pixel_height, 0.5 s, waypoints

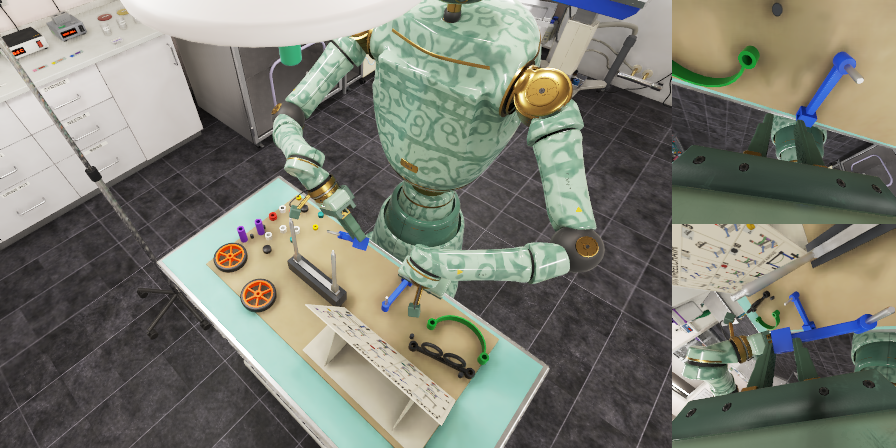R 33 740 554, 55 73 -40, -37 64 67, 26. L 200 873 491, 16 94 31, -83 -4 56, 30. Base. Camera 958, -2 78 62, 100 2 0

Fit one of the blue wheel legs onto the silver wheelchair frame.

R334223241520531475474 L404272090512513485500 B500500500
